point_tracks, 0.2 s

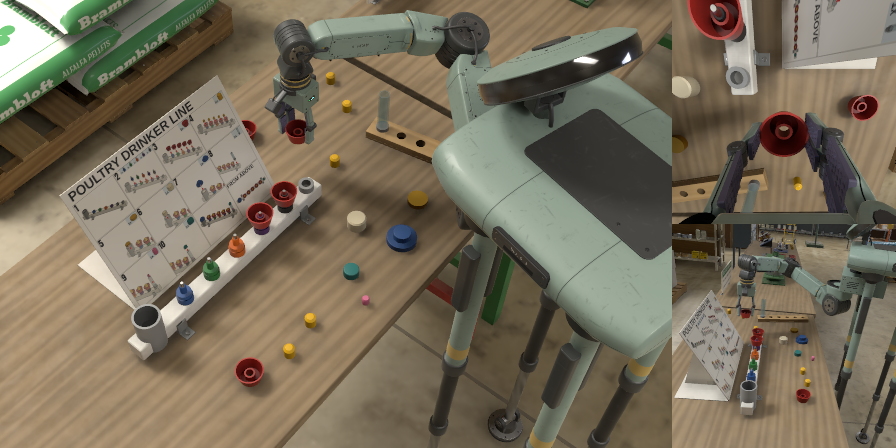R -83 -206 1912, 0 60 80, -77 -51 38, 52. Base. Camera 1528, 0 -61 -79
0: (295.2, 88.3, 1.816)
1: (309.6, 136.0, 1.898)
2: (284.7, 120.5, 1.925)
base: (0.000, 0.000, 0.000)

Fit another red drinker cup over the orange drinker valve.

0: (289.3, 102.0, 1.776)
1: (302.7, 149.3, 1.859)
2: (280.6, 135.5, 1.883)
